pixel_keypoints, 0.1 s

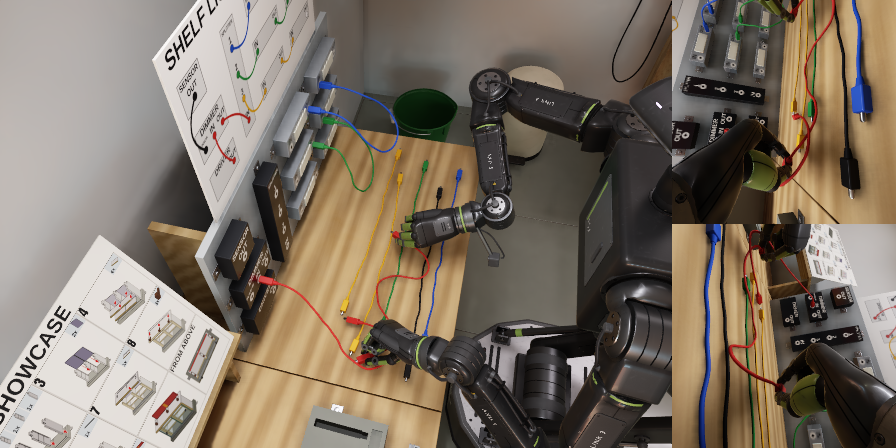R 155 33 1227, -55 9 83, -79 26 -56, 0, tips 12 36 124, 17 57 126, 6 45 62, -10 43 56, -22 42 51. L 67 266 1066, -58 60 55, 43 80 -43, 0, tips 11 -39 123, 17 -60 126, 7 -45 62, -10 -43 56, -22 -42 51. Base. Camera 1066, -5 -60 -80

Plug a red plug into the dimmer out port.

R596512490559524485552530479t506525490i504473488r500500500l500500500 L573657481533699491529680492t507473487i505533484m500500500r500500500l501501500 B500500500
